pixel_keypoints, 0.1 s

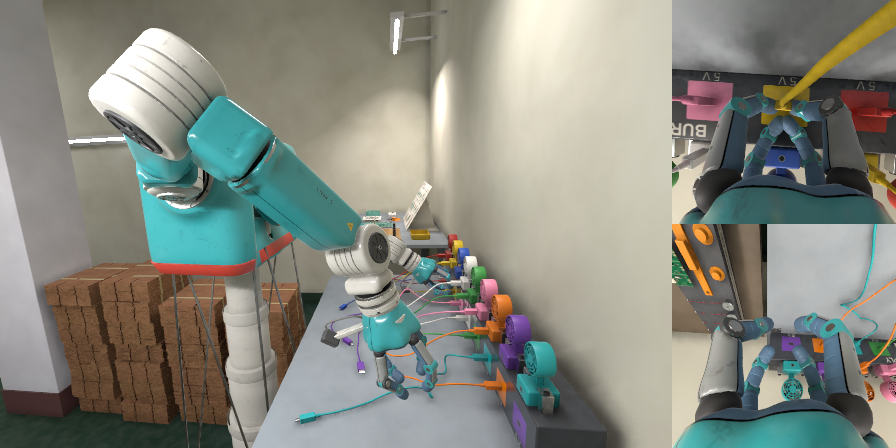R 112 231 509, 38 91 18, 67 -41 62, 34, tips 0 -24 123, 24 0 123, 0 24 123, -24 0 123. L 356 198 1066, 83 56 -7, -25 49 84, 7, tips 0 15 120, 16 0 120, 0 -5 115, -4 0 115. Base. Camera 465, -5 -98 -19

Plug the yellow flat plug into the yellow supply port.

R546627500566748503583713497i501500500m500501500r500500499 L582563501614593495618590503t500471476i460500459m500528471r526500471 B500500500
